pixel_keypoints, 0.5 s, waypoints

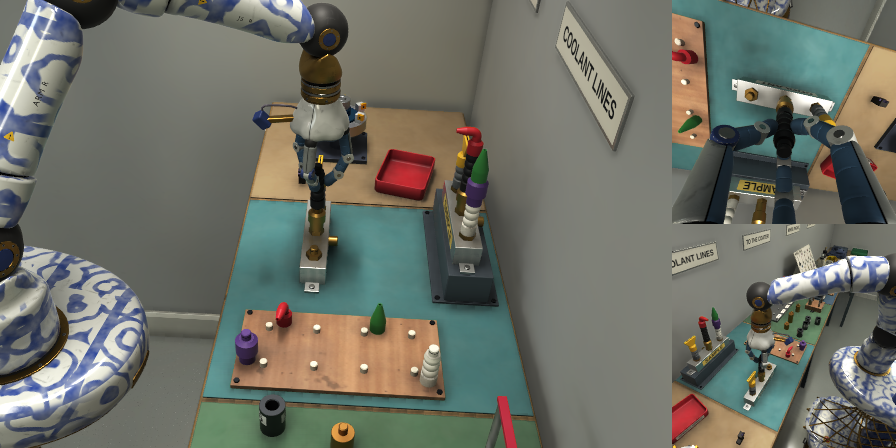R -29 -74 1107, -4 80 60, 33 -56 76, 16, tips 0 -16 145, 15 9 145, -13 8 145. Base. Camera 760, 4 -79 -61

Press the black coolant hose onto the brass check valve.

R483353513477458511485438514t500527483i468481474m531481474 B500500500
